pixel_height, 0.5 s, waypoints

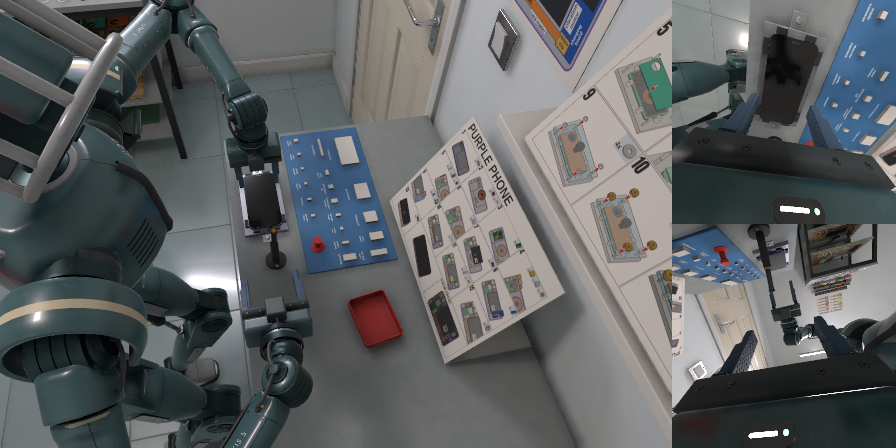R -86 814 432, -21 26 94, -98 0 -21, 80. L -144 906 746, 1 100 1, 98 -1 21, 67. Base. Camera 1004, 3 82 57, 100 -4 0

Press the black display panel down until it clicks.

R270281190 L252160160500500501537 B500500500
